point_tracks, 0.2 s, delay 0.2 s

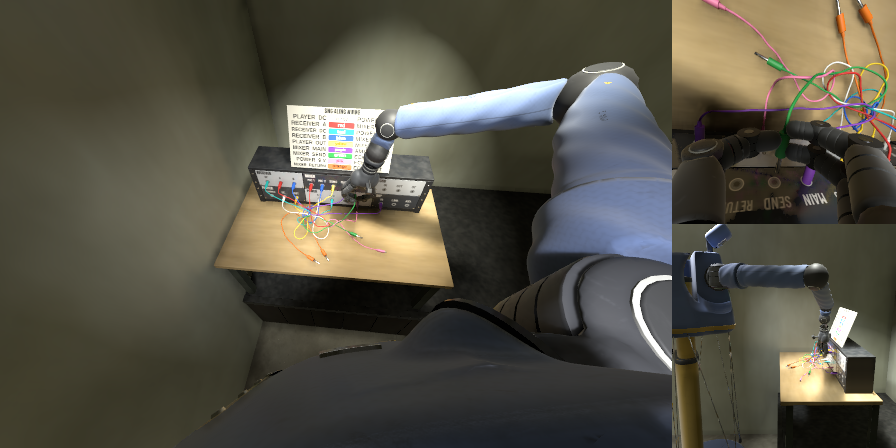R 81 -105 969, -23 53 81, -97 -10 -20, 4, tips 0 -15 159, 15 12 159, -15 12 161. Head -19 53. Camera 851, 1 -60 -80
0: (362.8, 179.5, 0.871)
1: (356.3, 199.0, 0.971)
2: (351.0, 198.3, 0.966)
3: (0.000, -0.015, 0.159)
4: (0.015, 0.012, 0.159)
5: (-0.015, 0.012, 0.161)
head: (-0.330, 0.925)

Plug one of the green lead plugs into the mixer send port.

0: (362.9, 176.5, 0.878)
1: (356.1, 196.3, 0.977)
2: (351.7, 195.7, 0.973)
3: (0.000, 0.001, 0.149)
4: (0.015, 0.001, 0.153)
5: (-0.015, -0.002, 0.153)
head: (-0.328, 0.923)
